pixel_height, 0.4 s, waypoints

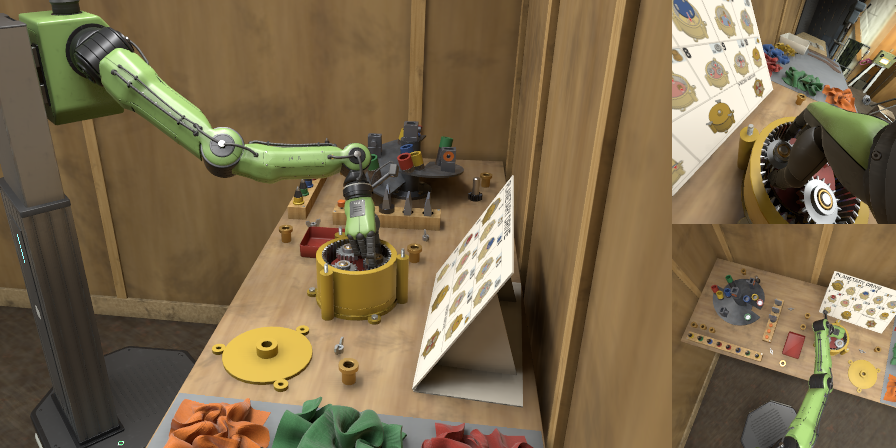R 71 684 1227, 24 97 -5, -19 0 -98, 35, tips 15 12 124, 15 80 125, 7 45 63, -10 43 56. Base. Camera 782, -1 44 90, 100 2 0

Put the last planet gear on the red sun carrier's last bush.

R375255108500502500503t500497500i500502500r500500500 B500500500
